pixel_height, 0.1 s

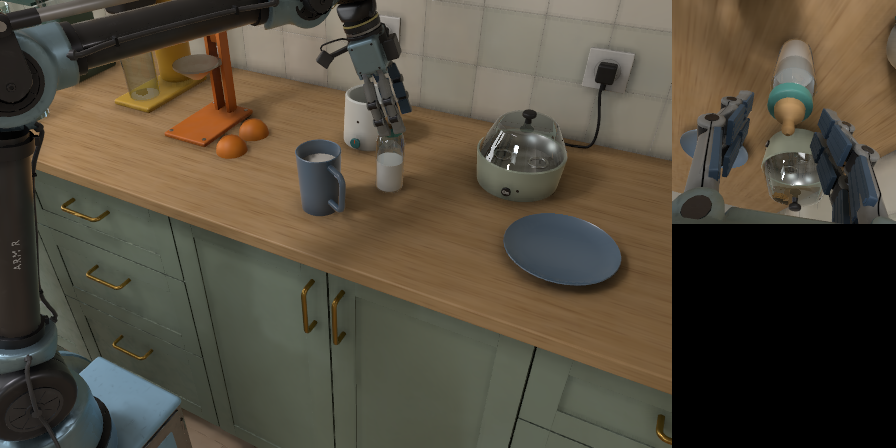R 93 512 995, 33 94 -8, 24 0 97, 68. Camera 673, -2 61 79, 100 2 0

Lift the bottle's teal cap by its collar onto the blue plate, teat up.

R394117155
